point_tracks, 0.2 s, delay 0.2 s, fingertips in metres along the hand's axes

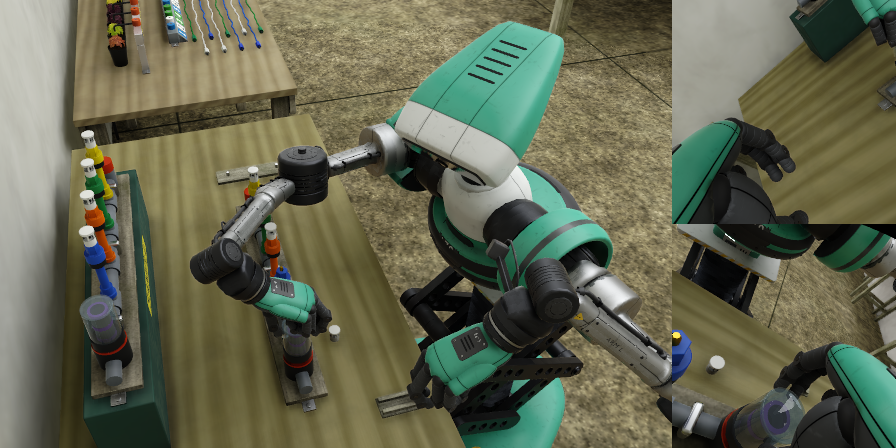R -67 178 1106, 4 74 67, 99 -12 6, 47, tips 15 15 124, 24 77 125, 6 77 125, -10 40 66, -22 39 60. L 149 229 881, 1 74 67, 97 -16 16, 35, tips 15 -22 124, 24 -72 125, 6 -72 125, -10 -40 66, -22 -39 59. Base. Camera 1001, -1 -75 -67
0: (289.4, 279.0, 1.026)
1: (276.2, 329.4, 1.104)
2: (315.1, 324.5, 1.108)
3 thumb: (0.015, 0.015, 0.124)
4 index: (0.024, 0.077, 0.125)
5 middle: (0.006, 0.077, 0.125)
6 ring: (-0.010, 0.040, 0.066)
7 little: (-0.022, 0.039, 0.060)
10: (454.2, 335.4, 0.801)
11: (463.1, 386.4, 0.885)
12: (424.9, 394.5, 0.876)
13 thumb: (0.015, -0.022, 0.124)
14 index: (0.024, -0.072, 0.125)
15 middle: (0.006, -0.072, 0.125)
16 ring: (-0.010, -0.040, 0.066)
17 little: (-0.022, -0.039, 0.059)
base: (0.000, 0.000, 0.000)

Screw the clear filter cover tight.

0: (289.2, 279.6, 1.027)
1: (277.6, 328.2, 1.108)
2: (313.6, 327.2, 1.106)
4 index: (0.024, 0.072, 0.126)
5 middle: (0.007, 0.072, 0.125)
6 ring: (-0.010, 0.040, 0.065)
7 little: (-0.021, 0.039, 0.060)
10: (454.1, 335.2, 0.801)
11: (463.2, 386.3, 0.885)
12: (424.7, 394.4, 0.876)
13 thumb: (0.015, -0.021, 0.124)
14 index: (0.024, -0.073, 0.125)
15 middle: (0.006, -0.072, 0.126)
16 ring: (-0.010, -0.040, 0.065)
17 little: (-0.021, -0.039, 0.059)
